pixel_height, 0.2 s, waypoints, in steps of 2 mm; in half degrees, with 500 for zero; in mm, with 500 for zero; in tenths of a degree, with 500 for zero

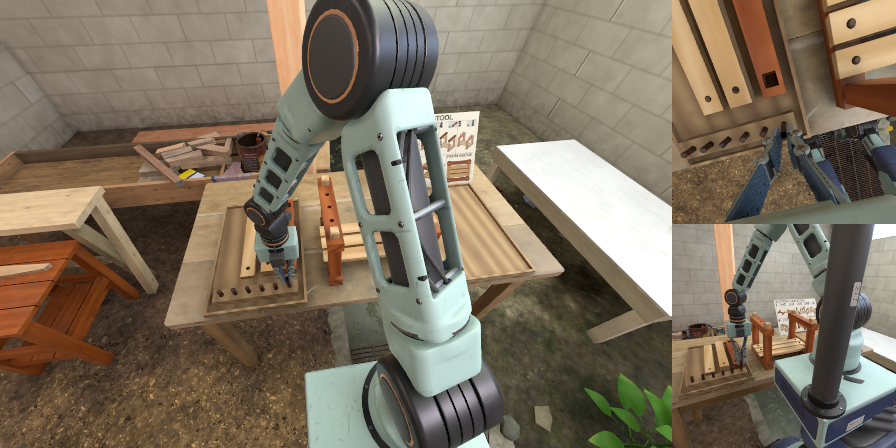R -141 642 363, 0 100 0, 99 0 13, 10. Base. Camera 1458, 0 75 66, 100 0 0

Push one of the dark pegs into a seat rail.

R285265430500500500490
